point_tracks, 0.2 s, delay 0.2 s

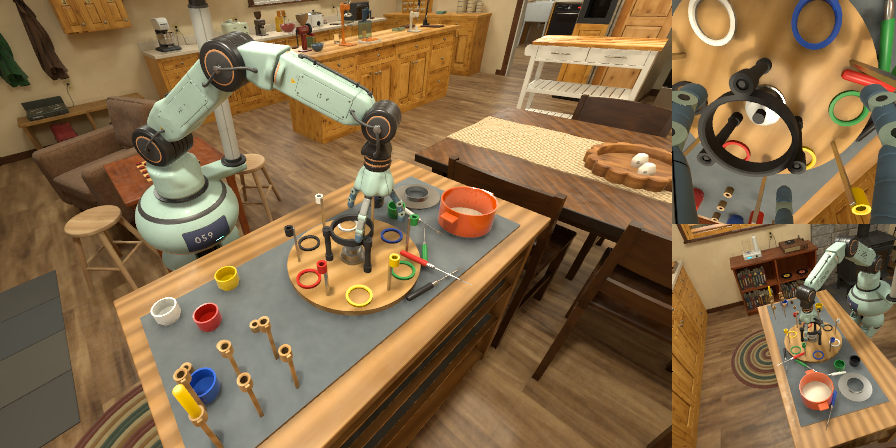R 88 -14 804, -3 78 62, 58 52 -63, 142, tips 0 -81 146, 70 41 147, -70 41 147. Base. Camera 639, -6 -79 -61
0: (374.2, 176.6, 0.729)
1: (350.1, 202.5, 0.855)
2: (391.2, 234.7, 0.752)
3: (0.000, -0.081, 0.146)
4: (0.070, 0.041, 0.147)
5: (-0.070, 0.041, 0.147)
base: (0.000, 0.000, 0.000)

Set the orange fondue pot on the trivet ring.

0: (392.1, 169.4, 0.682)
1: (367.1, 201.0, 0.807)
2: (415.7, 230.1, 0.700)
3: (0.000, -0.082, 0.146)
4: (0.069, 0.041, 0.147)
5: (-0.070, 0.041, 0.146)
